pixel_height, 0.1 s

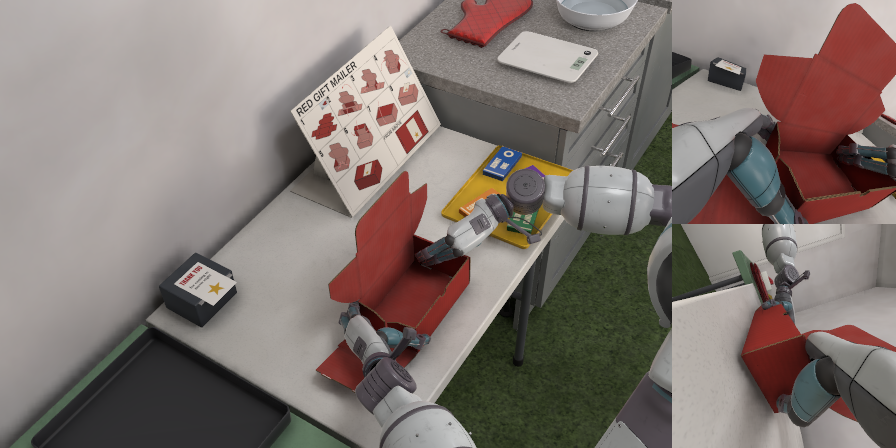R 102 1298 1223, -72 67 14, -52 -40 -75, 4, tips 18 42 151, 25 64 153, 8 68 155. L 8 1298 1044, 47 55 69, 82 0 -57, 119, tips 22 20 148, 30 -138 147, 7 -135 152. Base. Camera 1338, -6 69 72, 100 8 0

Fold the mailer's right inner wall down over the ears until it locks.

R429256040501501501496t513524491i503486494m499485492 L389324040499501499500t494482504i501512504m499516503 B500500500
